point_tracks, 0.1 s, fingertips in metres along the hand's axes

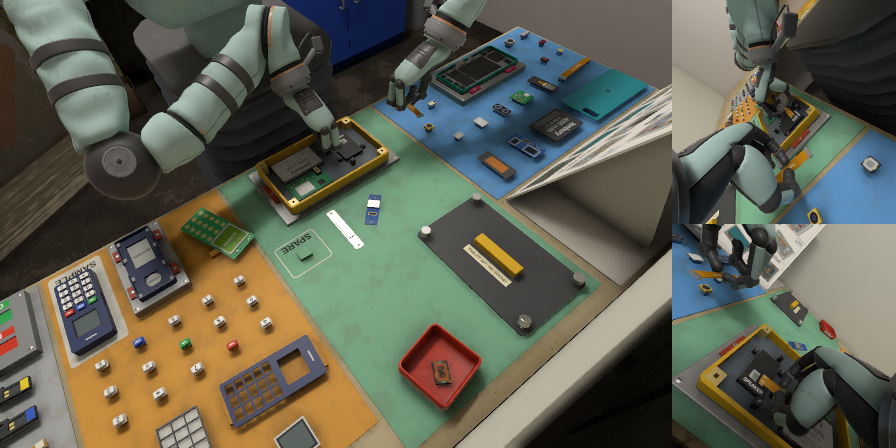R -16 -133 696, 14 56 82, 53 65 -54, 1, tips 15 28 91, 16 47 92, 5 37 53. L 124 -200 685, 9 59 80, 82 -50 28, 1, tips 14 -27 91, 16 -45 92, 5 -36 58. Base. Camera 500, -9 -59 -80
0: (313.1, 90.4, 0.598)
1: (322.9, 143.9, 0.702)
2: (329.1, 150.5, 0.690)
3 thumb: (0.015, 0.028, 0.091)
4 index: (0.016, 0.047, 0.092)
5 middle: (0.005, 0.037, 0.053)
10: (411.0, 40.9, 0.589)
11: (411.0, 104.9, 0.688)
12: (401.7, 109.9, 0.682)
13 thumb: (0.014, -0.027, 0.091)
14 index: (0.016, -0.045, 0.092)
15 middle: (0.005, -0.036, 0.058)
base: (0.000, 0.000, 0.000)

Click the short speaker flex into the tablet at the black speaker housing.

0: (313.1, 92.1, 0.600)
1: (323.0, 145.3, 0.704)
2: (328.9, 151.7, 0.693)
3 thumb: (0.015, 0.033, 0.088)
4 index: (0.017, 0.042, 0.089)
5 middle: (0.005, 0.037, 0.054)
10: (411.1, 41.0, 0.589)
11: (410.9, 105.1, 0.688)
12: (402.0, 110.0, 0.682)
13 thumb: (0.015, -0.032, 0.088)
14 index: (0.017, -0.041, 0.090)
